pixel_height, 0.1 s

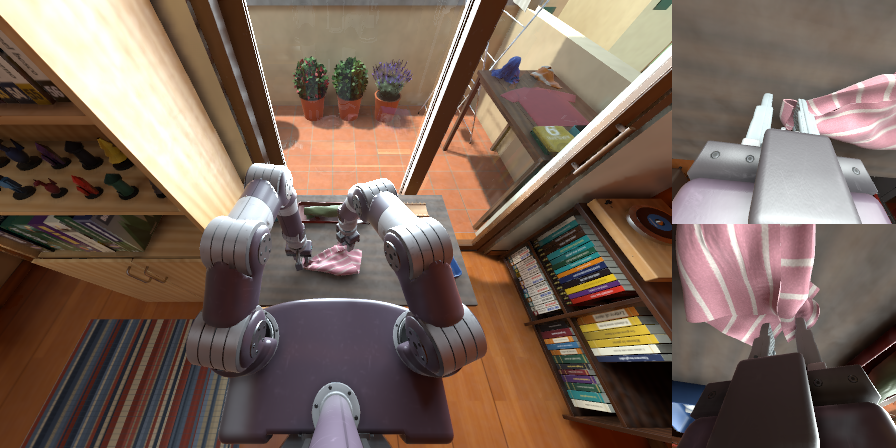R 50 865 441, 3 100 -6, -57 7 82, 30. L -140 864 379, 0 100 0, 100 0 -4, 30. Base. Head 0 57. Camera 894, 0 84 54, 100 0 0

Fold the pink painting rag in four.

R347245021500500500500 L302258022500500500500 B500500500 E499500
